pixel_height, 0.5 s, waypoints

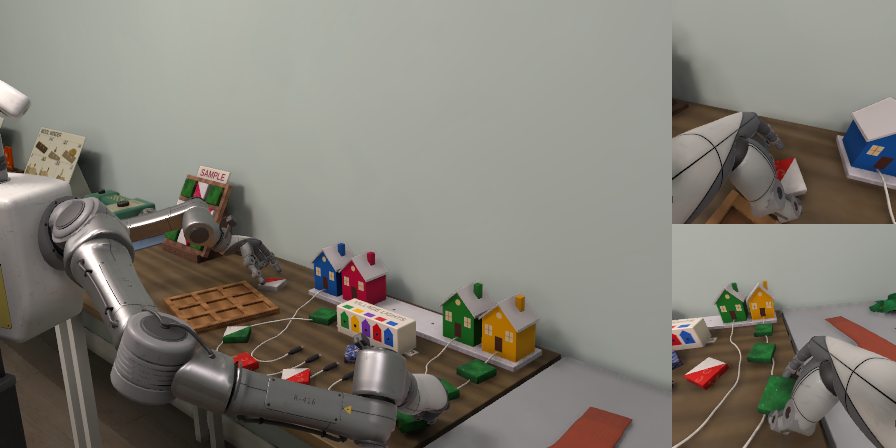R 99 714 1182, -20 81 55, 95 3 30, 32, tips 13 17 134, 16 84 136, 7 47 69, -11 45 61. L -208 702 1884, 59 77 -24, -34 -4 -94, 51, tips 11 -5 134, 16 -97 136, 6 -47 81, -11 -43 72. Base. Camera 745, -1 29 96, 100 5 0

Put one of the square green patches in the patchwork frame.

R379376073500479500486t501514498i501485498m500500499r500501499 L269272043500500500501t500500500i500500500m500500500r500500500 B500500500
